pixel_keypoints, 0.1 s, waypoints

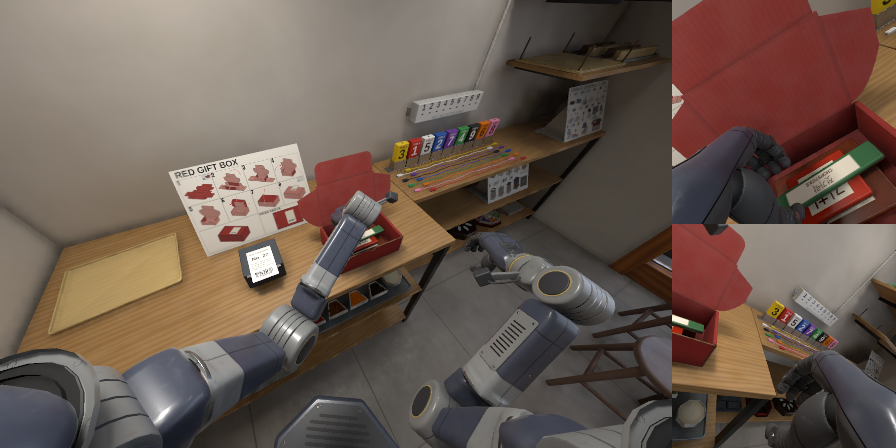R 349 86 572, 2 41 91, 6 -91 41, 36, tips 15 22 124, 21 72 125, 4 72 125, -12 72 122, -27 75 109. L 54 19 737, 15 63 76, 43 65 -63, 43, tips 15 -17 124, 21 -76 125, 4 -76 125, -13 -76 121, -27 -79 110. Base. Head 4 46. Camera 1474, 0 -69 -72

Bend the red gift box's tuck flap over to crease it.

R665526499636567497632531502t500500500i500500500m500500500l500500500 L512464486520512492512496484t500500500i500501500m500500500r500500500l500501500 B500501500 E496500
